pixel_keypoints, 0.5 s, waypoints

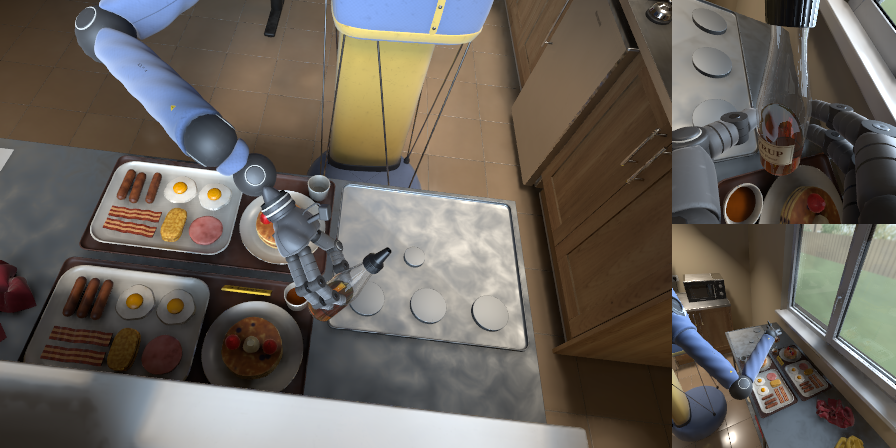R 3 121 819, 56 79 23, -33 47 -82, 52, tips 0 -38 176, 15 35 178, -15 36 178. Base. Camera 938, 7 -50 -86

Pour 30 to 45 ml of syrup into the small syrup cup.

R444460539481516549480535561t500521494i500482495m500484496 B500500500
